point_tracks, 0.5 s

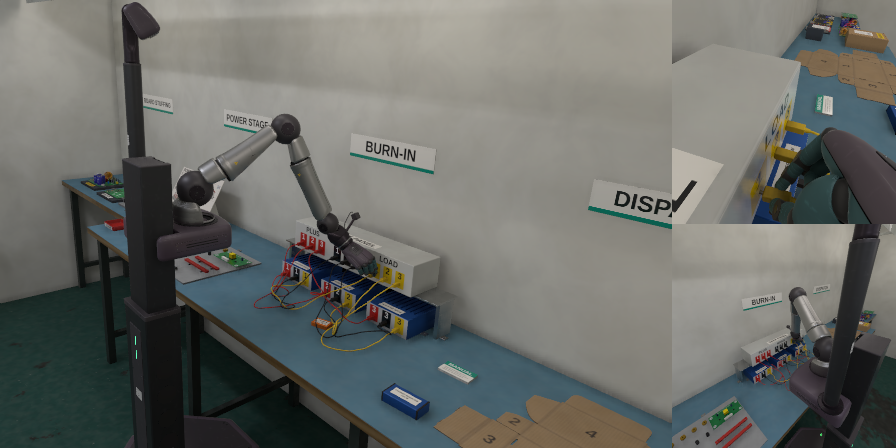R 124 173 1875, 32 75 58, 67 26 -70, 0, tips 14 37 124, 16 58 125, 6 45 63, -10 43 56, -22 41 51. Base. Camera 887, 5 -95 -29
0: (360.1, 247.4, 1.806)
1: (368.2, 270.9, 1.882)
2: (372.2, 272.7, 1.868)
3: (0.014, 0.037, 0.124)
4: (0.016, 0.058, 0.125)
5: (0.006, 0.045, 0.063)
6: (-0.010, 0.043, 0.056)
7: (-0.022, 0.041, 0.051)
base: (0.000, 0.000, 0.000)

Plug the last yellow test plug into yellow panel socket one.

0: (361.5, 246.0, 1.820)
1: (370.2, 269.5, 1.895)
2: (374.0, 271.3, 1.881)
3: (0.020, 0.069, 0.108)
4: (0.023, 0.025, 0.107)
5: (0.006, 0.045, 0.062)
6: (-0.010, 0.042, 0.056)
7: (-0.021, 0.041, 0.051)
